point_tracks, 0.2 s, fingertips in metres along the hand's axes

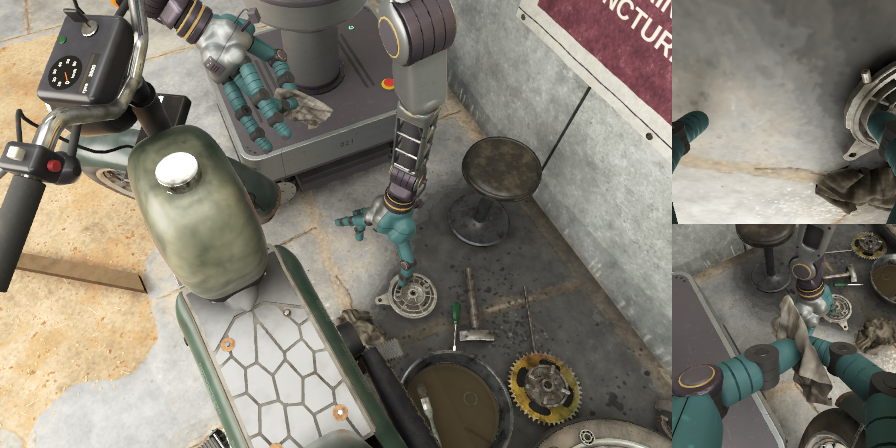R -103 -307 1098, 75 43 50, -17 85 -49, 0, tips 0 3 221, 37 149 218, 0 29 231, -37 149 218. L 136 97 1451, -13 65 75, 61 65 -46, 176, tips 0 107 230, 37 -164 206, 0 -97 234, -37 -164 206. Camera 1347, -3 -50 -86
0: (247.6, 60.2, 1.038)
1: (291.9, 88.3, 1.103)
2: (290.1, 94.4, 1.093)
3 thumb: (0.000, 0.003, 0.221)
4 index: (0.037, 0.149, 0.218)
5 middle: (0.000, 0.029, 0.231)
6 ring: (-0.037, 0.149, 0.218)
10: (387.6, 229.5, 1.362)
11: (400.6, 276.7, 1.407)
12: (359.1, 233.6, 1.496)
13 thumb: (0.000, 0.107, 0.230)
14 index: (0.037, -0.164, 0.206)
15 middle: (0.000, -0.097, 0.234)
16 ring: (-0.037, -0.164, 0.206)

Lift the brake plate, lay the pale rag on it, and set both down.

0: (247.8, 60.3, 1.038)
1: (292.1, 88.3, 1.103)
2: (290.3, 94.5, 1.093)
3 thumb: (0.000, 0.010, 0.217)
4 index: (0.037, 0.148, 0.218)
5 middle: (0.000, 0.016, 0.227)
10: (380.2, 218.0, 1.381)
11: (390.4, 262.3, 1.434)
12: (353.0, 223.9, 1.509)
13 thumb: (0.000, 0.092, 0.233)
15 middle: (0.000, -0.097, 0.235)
